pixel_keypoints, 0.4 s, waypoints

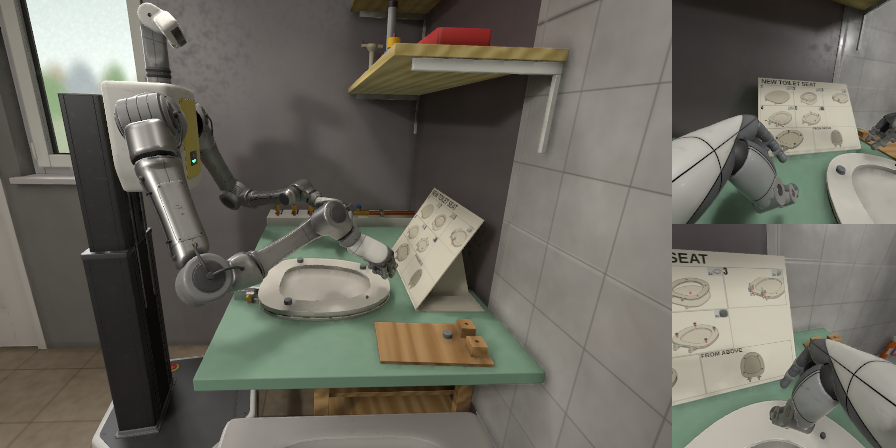R 135 136 969, 25 69 68, 84 20 -51, 17, tips 15 27 135, 16 74 136, 7 47 80, -11 43 72. L 16 9 1256, 25 88 -40, -96 27 -3, 21, tips 14 -26 134, 16 -77 135, 7 -47 80, -11 -43 71. Base. Camera 1281, 2 -95 -30

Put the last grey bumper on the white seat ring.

R565565359577607358590620331t500499500i500500500m500500500r500500500 L495461500498504500508500500t500501500i500500500m500500500r500500499 B500500500
